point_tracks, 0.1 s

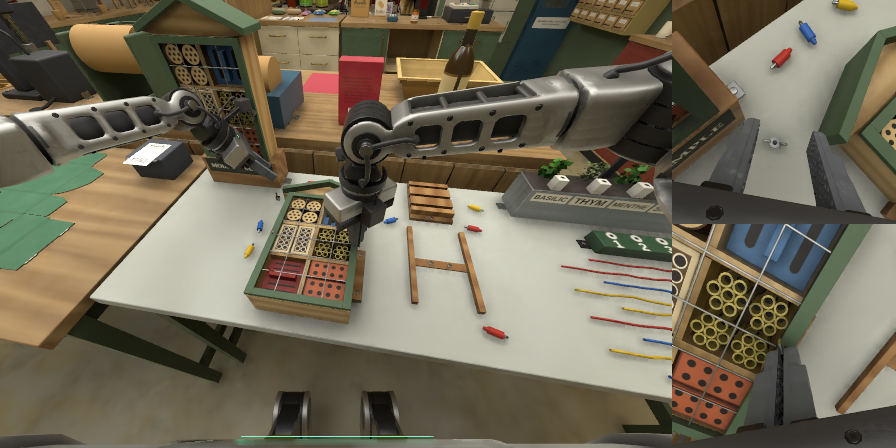R 39 25 436, 0 66 75, 84 -41 36, 3. L -174 -138 574, 51 33 79, 47 67 -58, 40. Base. Head 0 49. Camera 443, 0 -66 -75
0: (360.5, 187.5, 0.346)
1: (350.4, 238.1, 0.432)
2: (359.8, 233.2, 0.440)
10: (224.7, 140.1, 0.479)
11: (270.5, 175.7, 0.557)
12: (263.6, 163.4, 0.592)
base: (0.000, 0.000, 0.000)
head: (-0.001, 0.849)

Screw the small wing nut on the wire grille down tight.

0: (360.6, 187.5, 0.346)
1: (350.2, 236.0, 0.435)
2: (360.3, 235.1, 0.436)
10: (224.7, 140.1, 0.479)
11: (270.4, 175.7, 0.557)
12: (263.6, 163.3, 0.592)
head: (-0.001, 0.847)
